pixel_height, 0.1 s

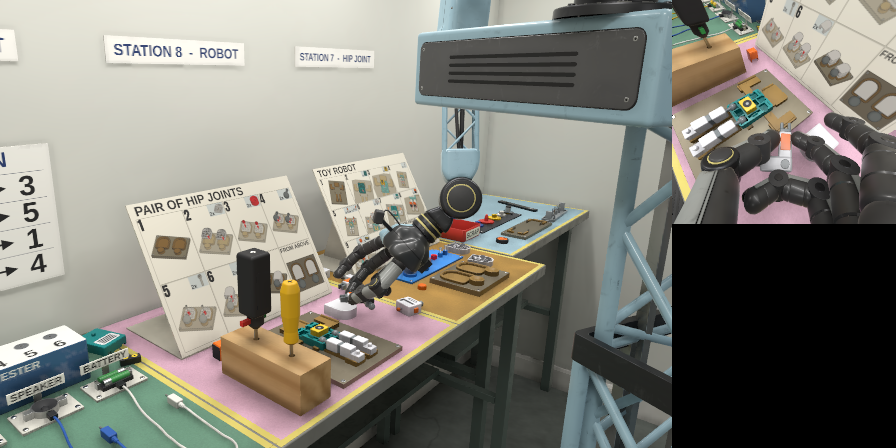R 47 431 1040, -73 68 -8, -13 -2 99, 13, tips 0 -17 176, 30 61 178, 0 19 179, -30 -25 119. Camera 510, 0 27 96, 100 -1 0

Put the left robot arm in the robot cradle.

R349290080501519500487t500509497i500500500m500485494r500500500
